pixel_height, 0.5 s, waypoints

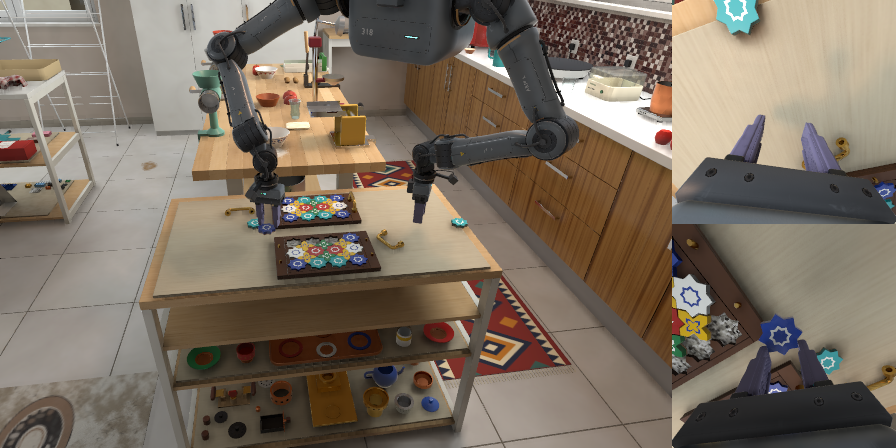R -193 717 1204, 0 100 0, -98 0 20, 39. L 280 716 1260, 0 100 0, -30 0 -96, 52. Base. Camera 785, 1 51 86, 100 -2 0

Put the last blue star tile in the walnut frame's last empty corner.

R292229058501459499495 L450211066501439500500 B500500500
